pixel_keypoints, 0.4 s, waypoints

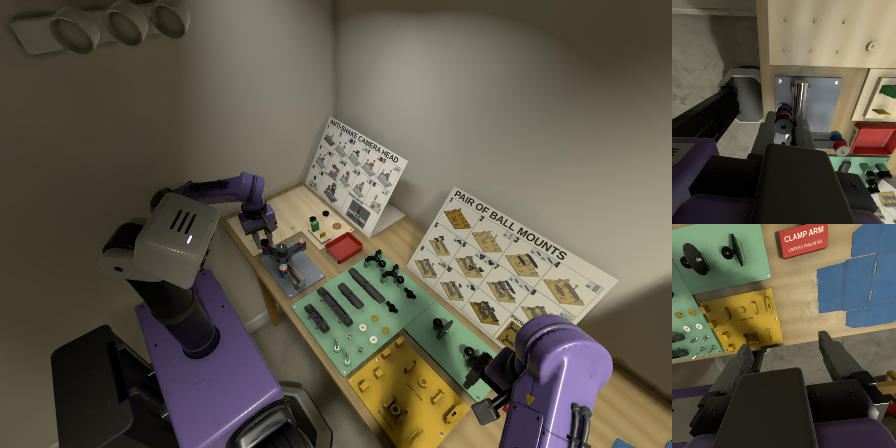R 271 306 513, 2 71 70, 61 55 -57, 94. L -223 55 952, 2 71 70, 88 -35 33, 25. Base. Camera 811, -2 -71 -70

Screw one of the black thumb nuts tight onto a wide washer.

R690733501 L420483500437520502419530498 B500500500
